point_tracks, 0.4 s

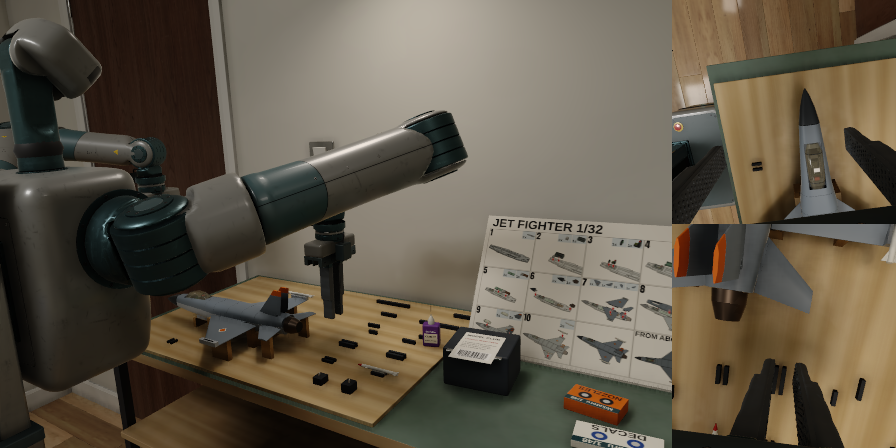R -5 192 1195, 5 98 19, 57 -19 80, 20. L -437 82 1342, 6 98 21, 57 -20 80, 128. Base. Camera 1315, -6 -98 -20
0: (330.0, 257.4, 1.172)
1: (327.3, 312.5, 1.179)
2: (337.7, 306.8, 1.211)
10: (153.6, 208.4, 1.317)
11: (183.3, 248.6, 1.401)
12: (134.1, 263.5, 1.283)
base: (0.000, 0.000, 0.000)

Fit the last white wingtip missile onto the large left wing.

0: (354.5, 278.8, 1.081)
1: (351.6, 338.4, 1.089)
2: (362.3, 331.4, 1.121)
10: (153.7, 208.3, 1.317)
11: (183.3, 248.5, 1.400)
12: (134.1, 263.4, 1.282)
